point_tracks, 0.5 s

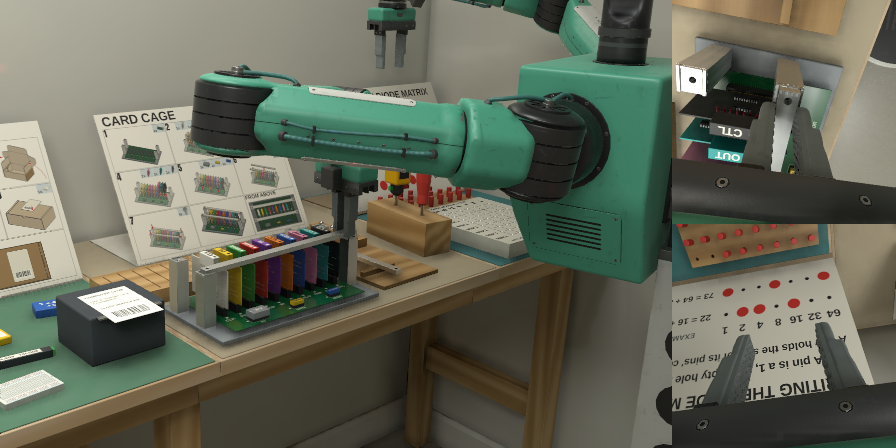R 123 -368 1918, -3 96 29, -74 18 -65, 50. L 14 6 1466, -3 95 30, 69 24 -69, 15. Base. Camera 549, 3 -96 -29
0: (391.3, 7.2, 1.883)
1: (399.5, 60.7, 1.941)
2: (378.0, 62.3, 1.895)
10: (345.3, 159.3, 1.430)
11: (350.3, 229.0, 1.454)
12: (336.3, 224.2, 1.478)
base: (0.000, 0.000, 0.000)

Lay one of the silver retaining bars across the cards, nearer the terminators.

0: (391.4, 7.2, 1.883)
1: (399.5, 60.6, 1.941)
2: (378.0, 62.3, 1.895)
10: (343.7, 160.6, 1.424)
11: (345.9, 229.6, 1.452)
12: (338.0, 226.8, 1.466)
base: (0.000, 0.000, 0.001)
